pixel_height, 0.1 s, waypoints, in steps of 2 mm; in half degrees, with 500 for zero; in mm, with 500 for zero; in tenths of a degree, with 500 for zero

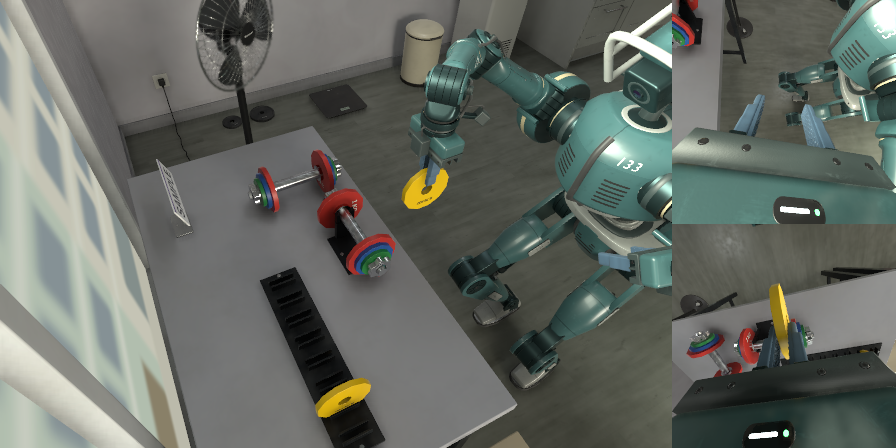R 190 624 673, 0 100 0, 45 0 -90, 12. L 490 608 459, -15 71 69, 98 1 21, 52. Base. Camera 1732, 0 75 66, 100 -1 0

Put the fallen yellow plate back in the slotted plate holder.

R427174555500500500488 L621255562500500500501 B617498498
